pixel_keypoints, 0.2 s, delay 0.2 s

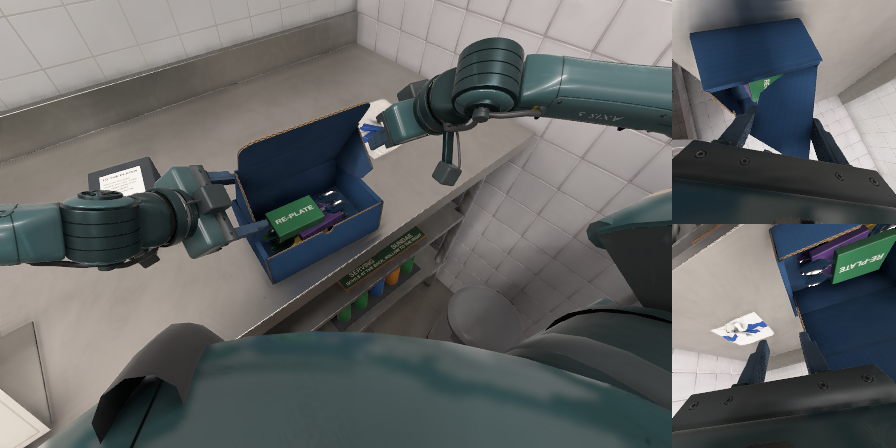R 86 -142 520, -33 3 94, -89 34 -32, 43. L -140 -34 494, 43 -18 88, -46 -89 4, 73. Base. Head -24 51. Camera 509, 0 -63 -78

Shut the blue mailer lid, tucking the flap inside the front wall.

R600220452570287467544324460 L345484502399431502423503501 B500500500
